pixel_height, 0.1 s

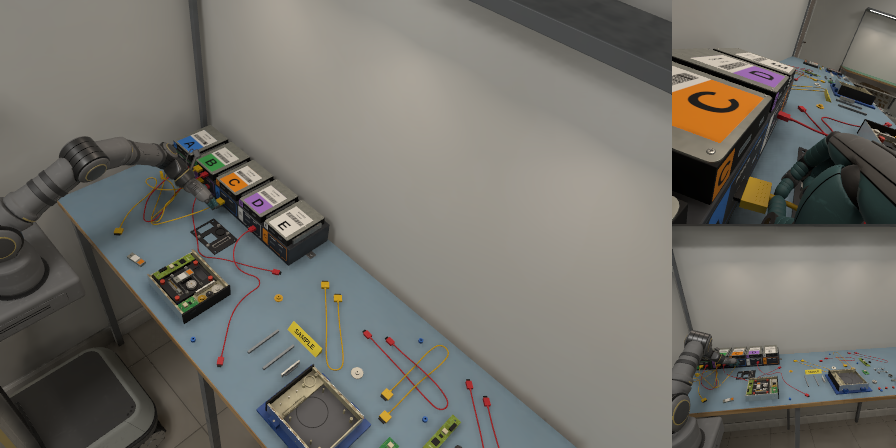R -252 1169 1178, 44 88 20, 57 -9 -82, 0, tips 15 30 91, 16 42 92, 6 37 53. Base. Camera 1203, 7 72 70, 99 -10 0

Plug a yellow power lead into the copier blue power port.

R216204034500493500501t500505498i501495497m500500501 B500500500
